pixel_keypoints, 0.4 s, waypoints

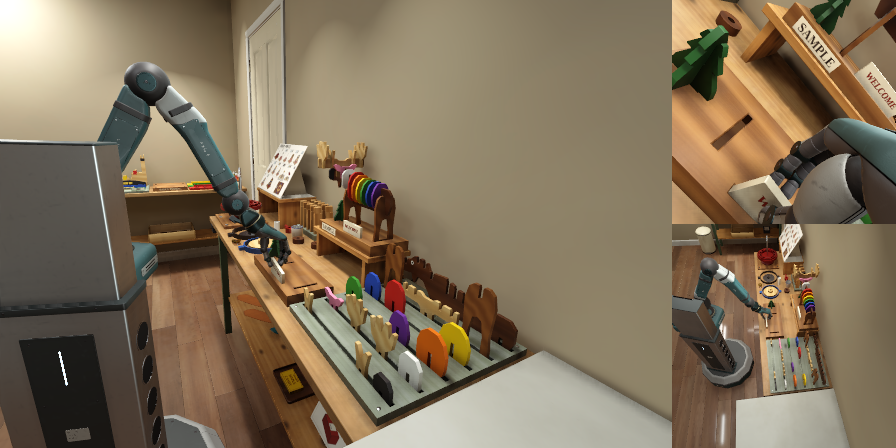R -197 124 1047, 2 98 19, 86 -12 50, 17, tips 15 31 124, 24 63 126, 6 63 125. Base. Camera 1254, 3 -96 -26

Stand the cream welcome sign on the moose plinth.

R436500508432554510443551510t500500500i500500500m500500500 B500500500
